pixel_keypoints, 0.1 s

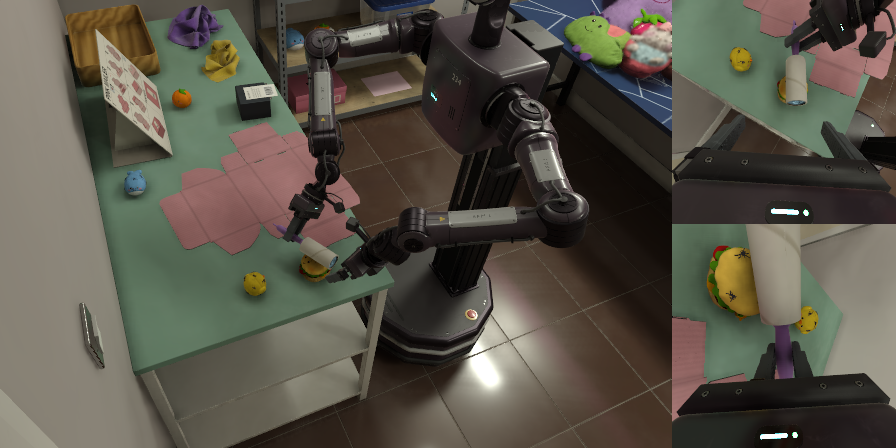R -127 36 1490, -50 85 16, -37 -4 -93, 21. L 26 100 1343, -47 25 85, 65 -55 52, 110. Base. Camera 2015, 4 -66 -75

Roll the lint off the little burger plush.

R475456508458514499453512513 L534544500 B500500500
